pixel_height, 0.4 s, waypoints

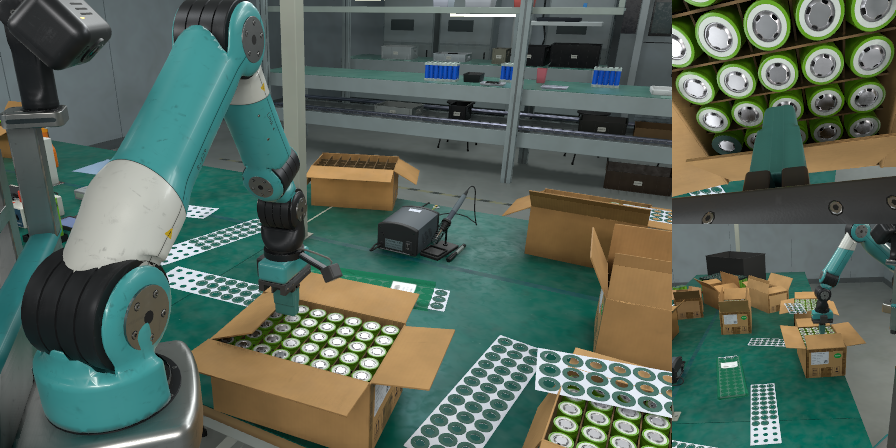R -87 501 865, 1 100 0, -40 0 -91, 0. Camera 692, 0 37 93, 100 0 0

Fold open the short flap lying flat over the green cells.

R259280232501500501501
